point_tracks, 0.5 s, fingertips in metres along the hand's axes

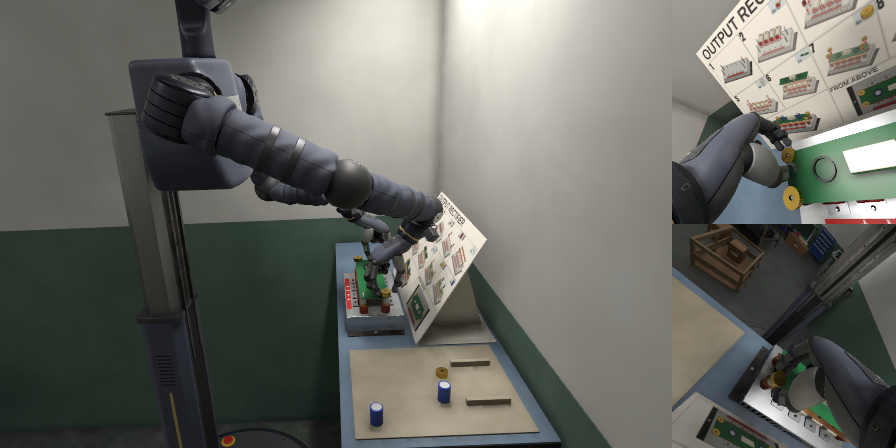R 125 161 1117, 4 95 32, -100 6 -6, 26, tips 15 26 125, 24 67 126, 6 67 126, -10 40 66, -21 39 59. L 121 92 1321, 4 95 32, -96 13 -25, 26, tips 15 -26 125, 23 -68 125, 6 -68 125, -10 -40 66, -21 -39 59. Base. Camera 1475, -4 -95 -32
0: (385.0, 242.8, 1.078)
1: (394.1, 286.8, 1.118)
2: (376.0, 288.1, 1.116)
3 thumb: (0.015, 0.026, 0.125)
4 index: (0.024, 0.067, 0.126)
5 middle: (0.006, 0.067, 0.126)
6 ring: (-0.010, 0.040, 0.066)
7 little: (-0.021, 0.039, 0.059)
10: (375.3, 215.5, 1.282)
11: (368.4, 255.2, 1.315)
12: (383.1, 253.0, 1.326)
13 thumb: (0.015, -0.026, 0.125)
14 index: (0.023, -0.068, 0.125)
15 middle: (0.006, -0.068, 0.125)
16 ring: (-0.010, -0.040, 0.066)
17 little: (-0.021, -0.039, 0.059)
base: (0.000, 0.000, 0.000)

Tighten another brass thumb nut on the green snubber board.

0: (384.9, 244.1, 1.079)
1: (389.5, 288.1, 1.120)
2: (380.4, 289.2, 1.116)
3 thumb: (0.016, 0.040, 0.122)
4 index: (0.023, 0.056, 0.124)
5 middle: (0.006, 0.059, 0.124)
6 ring: (-0.010, 0.040, 0.064)
7 little: (-0.021, 0.039, 0.057)
10: (375.6, 216.4, 1.283)
11: (371.9, 255.7, 1.317)
12: (379.7, 254.3, 1.326)
13 thumb: (0.015, -0.034, 0.123)
14 index: (0.024, -0.063, 0.125)
15 middle: (0.006, -0.062, 0.125)
